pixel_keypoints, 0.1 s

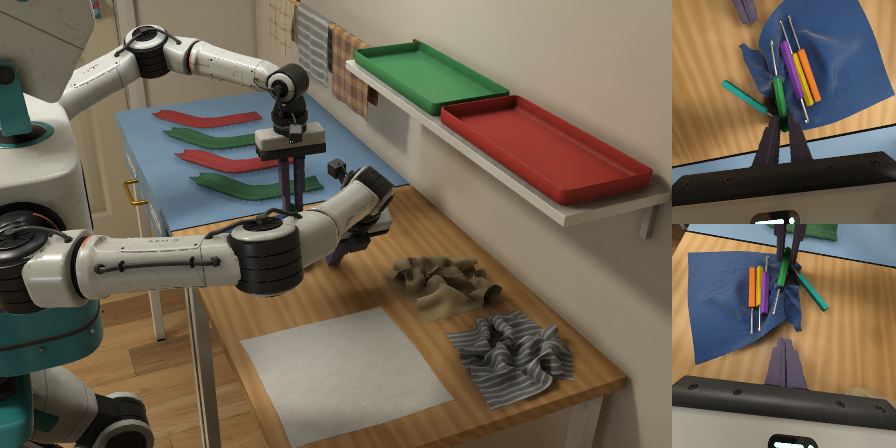R -5 62 1411, -22 44 87, 92 -20 34, 0. L -88 -37 1530, 0 87 50, -95 16 -28, 14. Base. Camera 1554, 0 -87 -50

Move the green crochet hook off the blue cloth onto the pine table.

R512507500490552499503547501 L453388504448471504461467503 B500500500
